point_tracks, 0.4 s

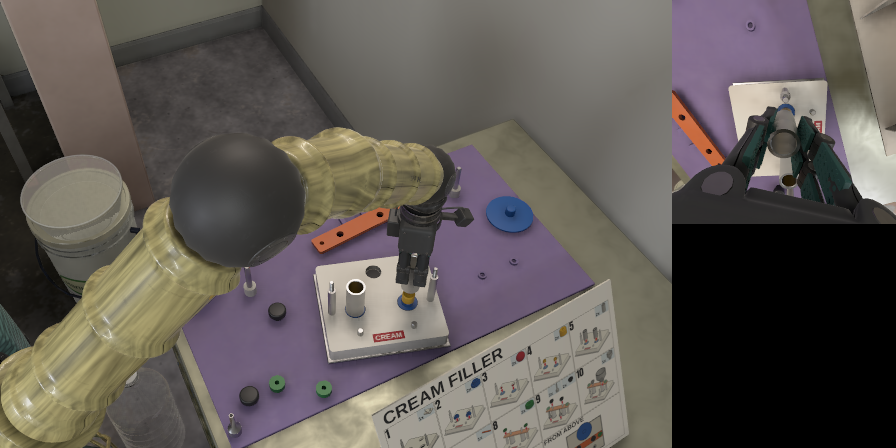R 132 74 1220, 0 64 77, -19 76 -63, 29. Base. Camera 1132, 0 -64 -77
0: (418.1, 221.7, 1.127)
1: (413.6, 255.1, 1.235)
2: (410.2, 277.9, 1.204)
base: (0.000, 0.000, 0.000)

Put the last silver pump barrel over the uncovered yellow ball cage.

0: (416.9, 228.1, 1.134)
1: (411.4, 267.3, 1.232)
2: (410.0, 276.5, 1.220)
base: (0.000, 0.000, -0.001)
